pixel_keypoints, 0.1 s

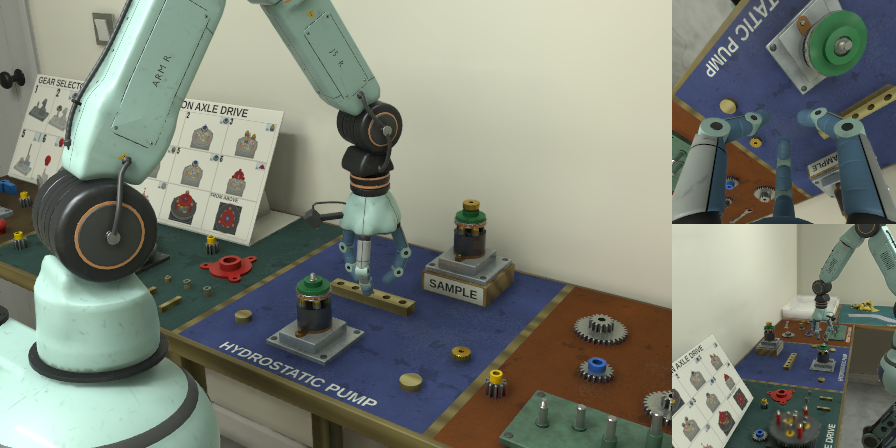R 56 87 1186, 3 92 38, 27 -38 88, 36, tips 0 -26 146, 22 13 146, -23 13 146. Base. Camera 657, -3 -93 -38

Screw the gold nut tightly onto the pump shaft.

R562498497559617495566590499t500499500i501500500m499500500 B500500500
